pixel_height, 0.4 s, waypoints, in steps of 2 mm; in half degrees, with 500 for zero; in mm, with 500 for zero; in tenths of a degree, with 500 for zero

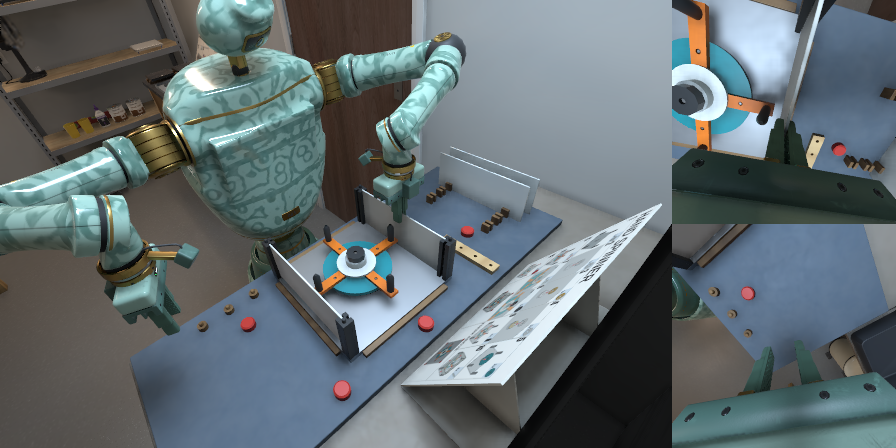R -339 453 332, 0 100 0, 31 0 -95, 30. L 80 525 620, 0 100 -1, 79 0 61, 3. Base. Camera 1452, -9 65 76, 99 13 0

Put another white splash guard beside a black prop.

R171317500 L399215463500500500515 B500500500
